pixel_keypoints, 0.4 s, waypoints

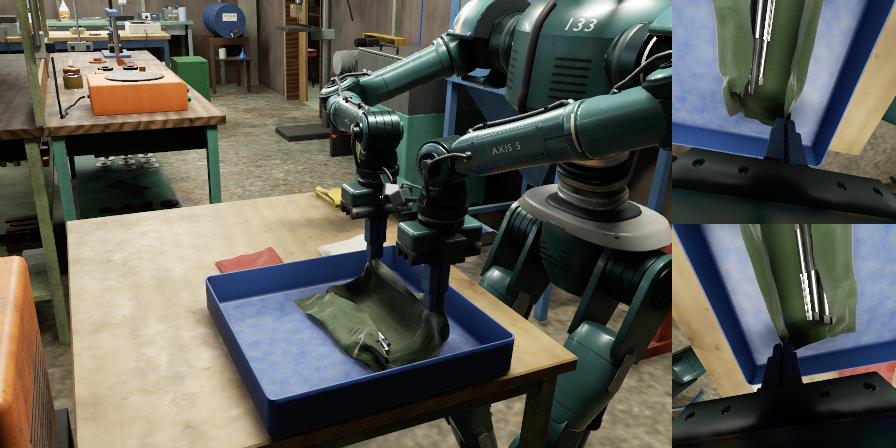R 66 45 1041, -1 92 38, -91 15 -38, 2. L 141 111 880, -2 93 36, 92 -12 36, 2. Base. Camera 518, 2 -93 -37

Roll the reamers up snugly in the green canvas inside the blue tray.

R541439501545537501532541499 L605497500605611502589615500 B500499501
